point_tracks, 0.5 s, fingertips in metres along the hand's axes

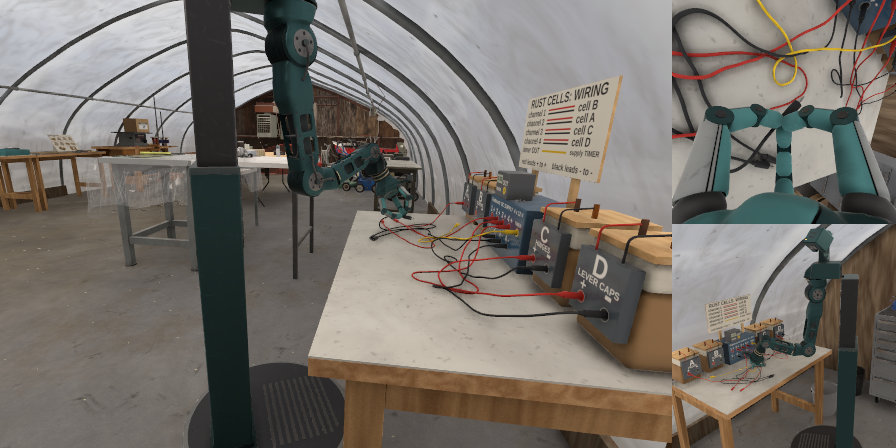R 227 -23 1117, 41 87 -28, -34 -14 -93, 2, tips 0 -11 136, 6 3 133, -9 5 137. Base. Camera 327, 2 -97 -25
0: (386.7, 185.9, 1.151)
1: (403.5, 216.6, 1.127)
2: (402.5, 215.6, 1.107)
3 thumb: (0.000, -0.011, 0.136)
4 index: (0.006, 0.003, 0.133)
5 middle: (-0.009, 0.005, 0.137)
base: (0.000, 0.000, 0.000)

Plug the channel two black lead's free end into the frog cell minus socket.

0: (388.7, 180.3, 1.243)
1: (408.9, 205.9, 1.237)
2: (410.4, 204.4, 1.218)
3 thumb: (0.000, -0.002, 0.131)
4 index: (-0.001, -0.001, 0.129)
5 middle: (0.002, -0.001, 0.129)
